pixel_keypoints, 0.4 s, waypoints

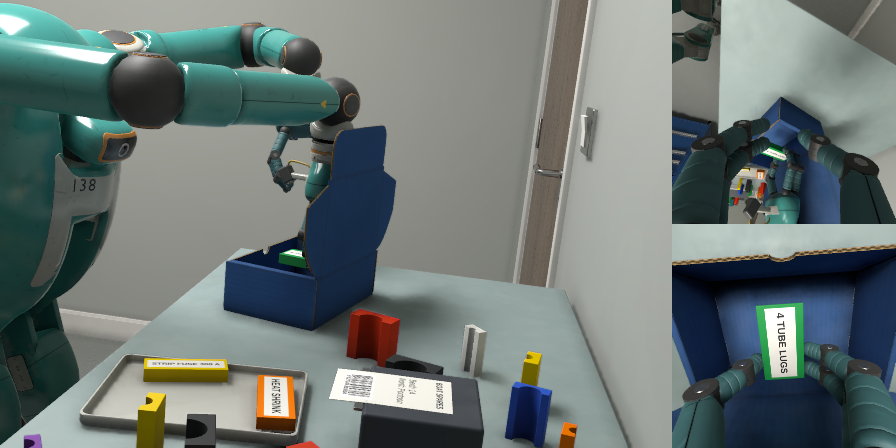R -24 50 1268, -10 97 21, 43 -15 89, 39, tips 0 -29 145, 12 27 147, -12 28 147. L -61 -73 1453, 1 97 -23, 98 4 20, 30, tips 0 24 146, 12 -23 146, -12 -23 146. Base. Camera 393, 9 -97 -21

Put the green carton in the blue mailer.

R489480510476598515488588504t500508498i500493499m500493499 L464340499477438499452435500t500500499i500500500m500500499 B500500500
